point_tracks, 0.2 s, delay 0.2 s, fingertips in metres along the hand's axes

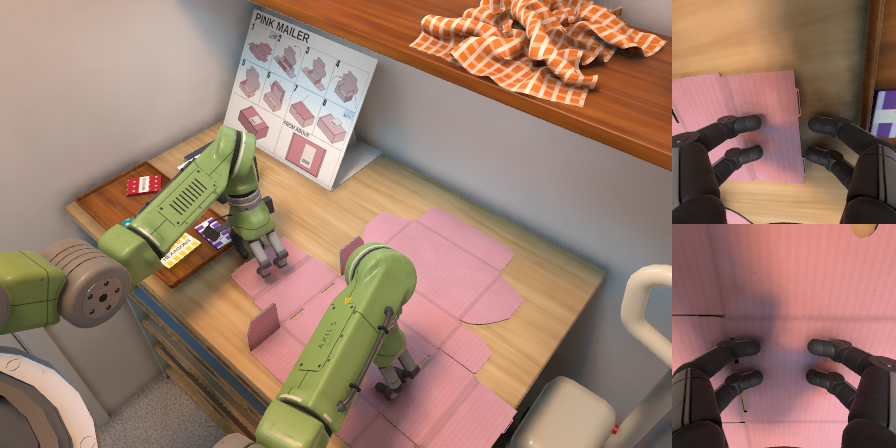R 60 244 853, 1 70 72, -75 -47 47, 46, tips 19 -31 131, 18 31 131, -18 31 130, -18 -31 131. L -146 75 1013, 10 77 63, -60 -46 65, 45, tips 18 31 130, 18 -30 131, -18 -30 131, -18 31 130. Base. Camera 1580, 0 -70 -71
0: (374.4, 330.1, 0.767)
1: (386.8, 381.9, 0.838)
2: (355.9, 357.8, 0.868)
3 thumb: (0.019, -0.031, 0.131)
4 index: (0.018, 0.031, 0.131)
5 middle: (-0.018, 0.031, 0.130)
6 ring: (-0.018, -0.031, 0.131)
10: (248.0, 213.5, 0.937)
11: (252.5, 252.7, 1.034)
12: (269.4, 269.5, 0.992)
13 thumb: (0.018, 0.031, 0.130)
14 index: (0.018, -0.030, 0.131)
15 middle: (-0.018, -0.030, 0.131)
16 ring: (-0.018, 0.031, 0.130)
base: (0.000, 0.000, 0.000)

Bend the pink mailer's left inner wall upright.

0: (373.2, 335.4, 0.774)
1: (388.0, 388.7, 0.842)
2: (352.6, 360.8, 0.878)
3 thumb: (0.018, -0.033, 0.132)
4 index: (0.018, 0.039, 0.135)
5 middle: (-0.018, 0.032, 0.131)
6 ring: (-0.018, -0.031, 0.132)
10: (251.4, 218.1, 0.935)
11: (256.2, 256.4, 1.034)
12: (273.1, 273.4, 0.991)
13 thumb: (0.018, 0.030, 0.131)
14 index: (0.018, -0.031, 0.131)
15 middle: (-0.018, -0.031, 0.131)
16 ring: (-0.018, 0.031, 0.131)
